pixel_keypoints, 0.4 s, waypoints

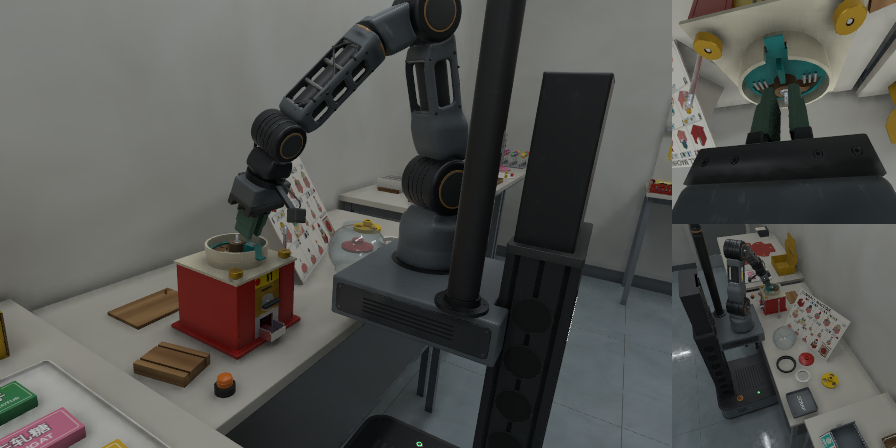R -162 6 814, -36 81 46, -55 22 -81, 13. Base. Camera 464, 5 -96 -29

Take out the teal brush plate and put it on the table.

R431444510419522509406528509 B500500500
